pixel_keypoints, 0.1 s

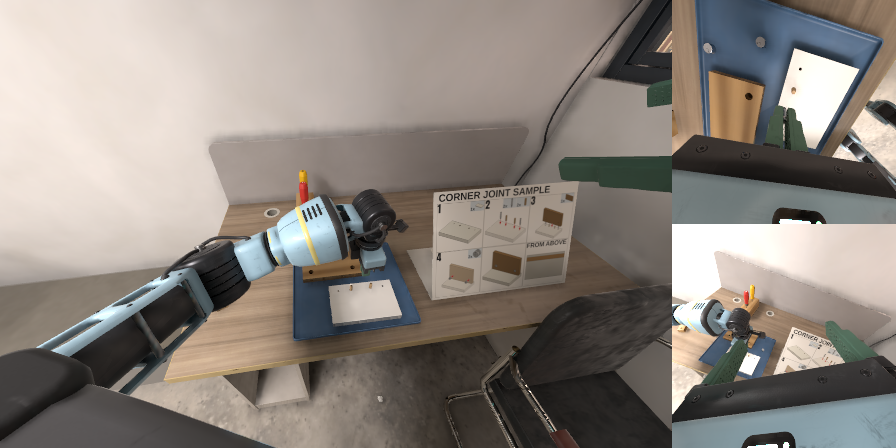R 266 -87 206, -29 -26 92, 79 -62 7, 110. L 78 122 595, 2 70 72, 17 70 -69, 5. Base. Camera 579, 0 -76 -66

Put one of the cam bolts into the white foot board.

R948307499736422499834298499 L553520507546572501545564493
